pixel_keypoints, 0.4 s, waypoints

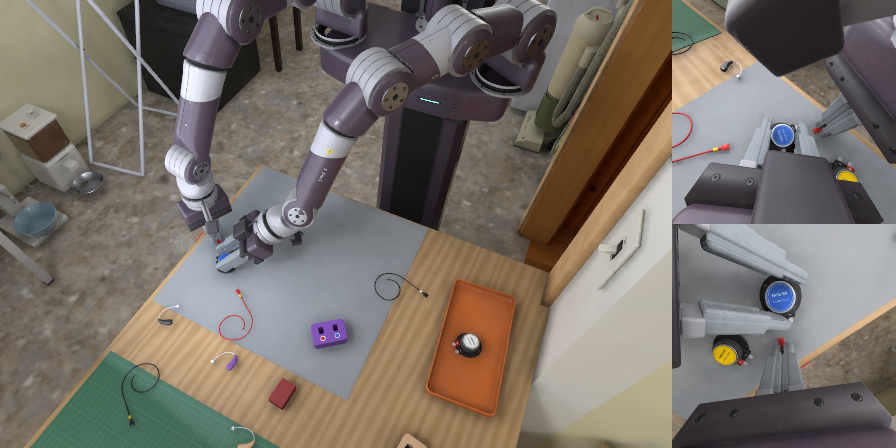R -270 24 1016, 1 61 79, -82 46 -35, 3. L -238 71 974, -77 46 44, -13 -79 60, 35. Base. Camera 845, -1 -60 -80

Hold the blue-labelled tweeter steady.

R367464501383514499376519502 L429511500390535498389561504 B501500501
